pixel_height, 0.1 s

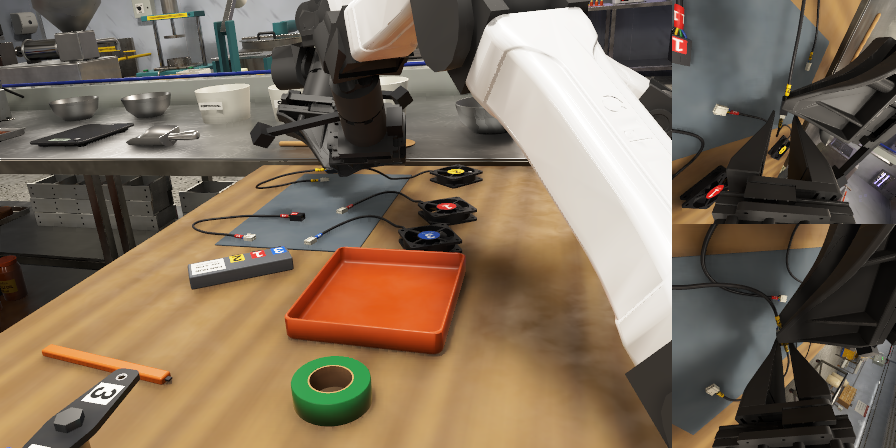R -27 219 828, -29 70 -66, -11 -71 -70, 12. L -9 217 815, 11 71 70, 11 -71 70, 24. Camera 275, -3 35 93, 100 9 0

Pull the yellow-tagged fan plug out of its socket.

R330163057500500500490 L342164056500500500500
